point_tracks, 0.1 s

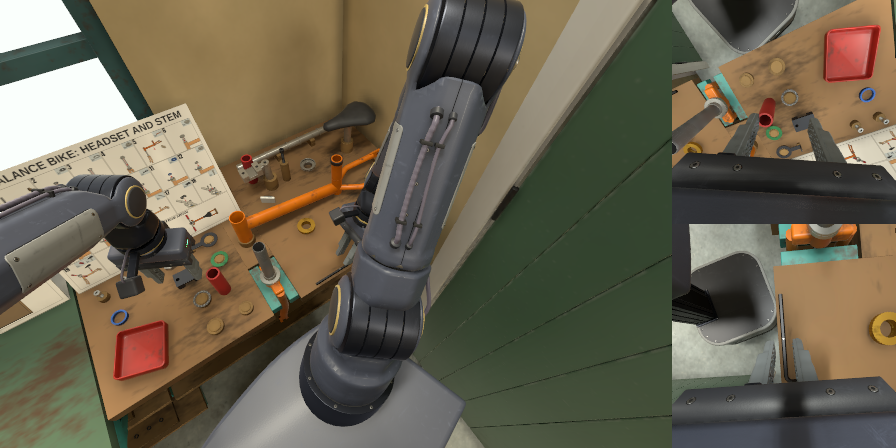R 21 74 757, -34 70 63, -57 -68 45, 20. L -294 94 598, 0 55 84, -99 9 -7, 59. Base. Camera 1512, 0 -55 -84
0: (364.2, 218.1, 0.682)
1: (349.0, 260.6, 0.748)
2: (338.9, 248.1, 0.766)
10: (145.5, 240.9, 0.498)
11: (155.2, 275.5, 0.595)
12: (198.6, 271.2, 0.601)
base: (0.000, 0.000, 0.000)

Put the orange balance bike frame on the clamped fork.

0: (364.9, 219.3, 0.684)
1: (349.2, 261.5, 0.750)
2: (339.4, 249.0, 0.768)
10: (145.4, 240.9, 0.498)
11: (155.1, 275.5, 0.596)
12: (198.5, 271.1, 0.601)
